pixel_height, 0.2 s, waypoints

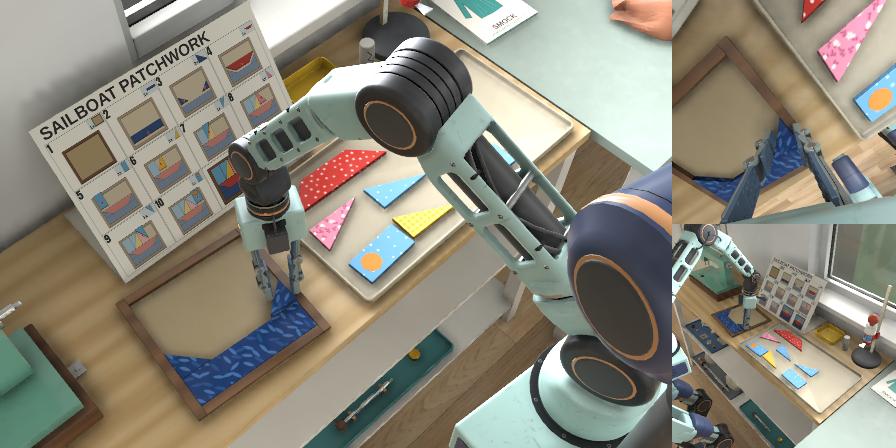R -100 1138 652, 4 99 -17, 96 1 28, 32. Base. Camera 1177, -1 83 56, 100 1 0

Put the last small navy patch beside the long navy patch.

R280283037500500499510 B499500500
